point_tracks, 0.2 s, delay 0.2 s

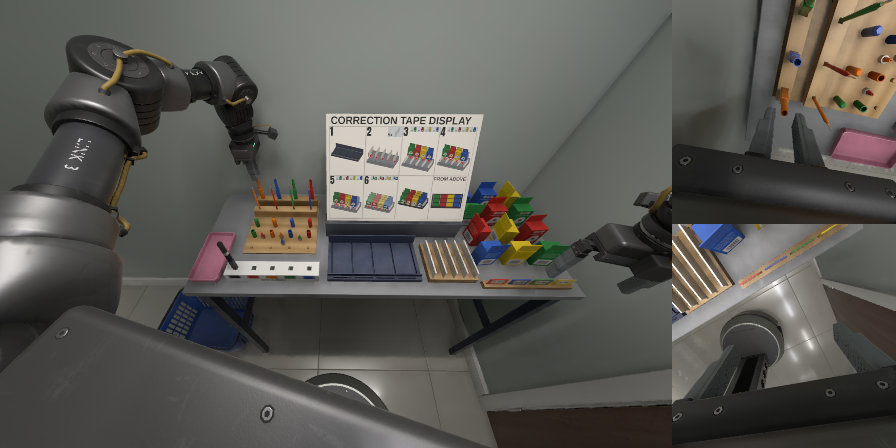R 478 102 422, 0 65 76, 96 21 -18, 110. L -267 -165 742, -1 65 76, -1 76 -65, 21. Camera 597, 0 -65 -76
0: (658.6, 239.3, 0.331)
1: (549.8, 268.9, 0.434)
2: (630.1, 286.2, 0.410)
10: (243.4, 139.3, 0.651)
11: (252.8, 177.0, 0.729)
12: (255.8, 169.4, 0.756)

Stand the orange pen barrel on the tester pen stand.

0: (658.1, 239.0, 0.331)
1: (549.5, 268.7, 0.434)
2: (629.8, 286.0, 0.411)
10: (247.1, 150.4, 0.678)
11: (255.8, 185.6, 0.756)
12: (258.6, 178.0, 0.783)
